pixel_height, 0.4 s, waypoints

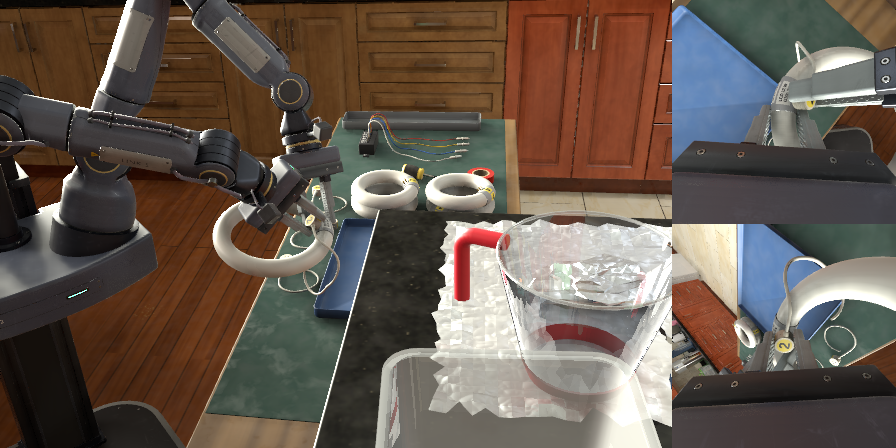R -79 635 1147, 58 73 36, -70 68 -24, 24. L -68 651 1182, 15 88 -45, -91 -5 -41, 33. Camera 824, -3 49 87, 100 6 0

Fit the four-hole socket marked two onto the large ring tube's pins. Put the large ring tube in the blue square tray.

R310220190500500500515 L318219172500499500467
